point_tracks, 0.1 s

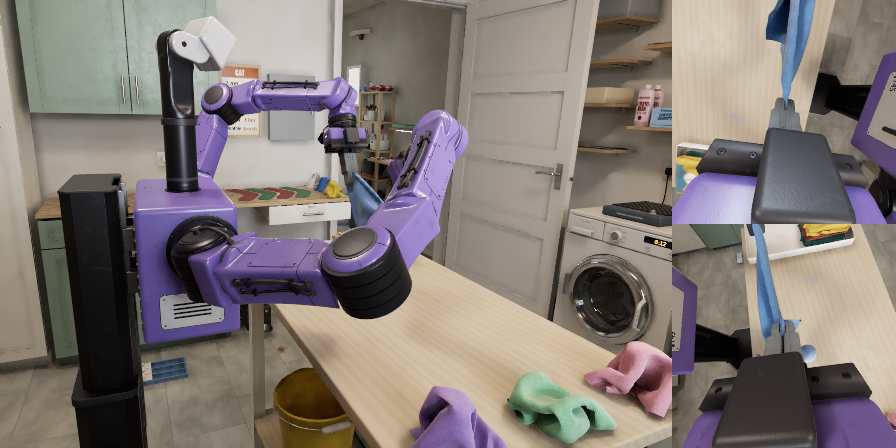R 120 -47 959, -27 48 84, 92 -12 37, 7. L 36 -106 1101, 14 98 -12, -91 8 -40, 2. Base. Camera 1357, 2 -97 -24
0: (416.7, 166.9, 0.859)
1: (386.8, 200.9, 0.954)
2: (398.1, 199.7, 0.964)
10: (342.8, 130.6, 1.115)
11: (346.0, 179.0, 1.096)
12: (354.2, 178.6, 1.105)
base: (0.000, 0.000, 0.000)

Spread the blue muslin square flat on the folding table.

0: (415.7, 177.2, 0.868)
1: (383.8, 206.1, 0.966)
2: (395.0, 205.1, 0.976)
10: (346.5, 122.5, 1.099)
11: (345.2, 173.2, 1.105)
12: (352.7, 172.9, 1.113)
